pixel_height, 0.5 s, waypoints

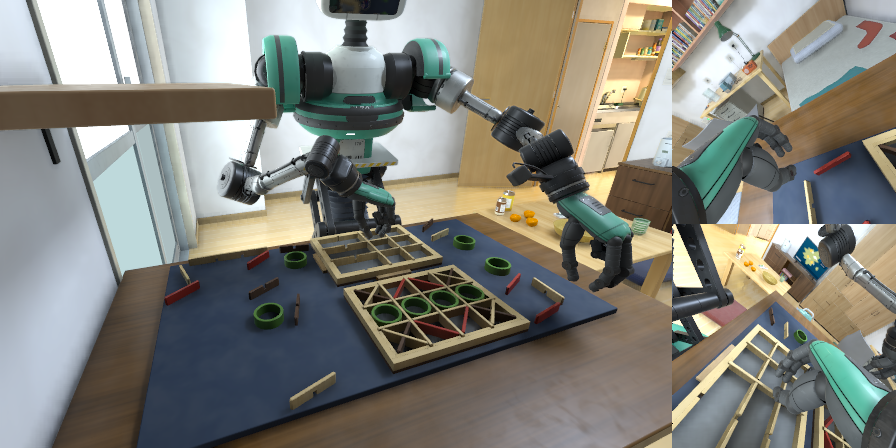R 85 314 675, 11 99 3, 91 -11 39, 12, tips 15 33 124, 24 61 125, 7 60 125, -10 41 66, -22 39 60. L 409 301 462, 4 100 -8, -51 8 86, 19, tips 15 -30 124, 23 -63 125, 6 -64 125, -10 -40 66, -21 -39 59. Base. Camera 384, 0 40 92, 100 1 0

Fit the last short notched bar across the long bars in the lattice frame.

R368229074500508500506t500497500i500503500m500504500r500500500l500500500 L585277083500500500501t500500500i501499500m500499500r500500500l500500500 B500500500
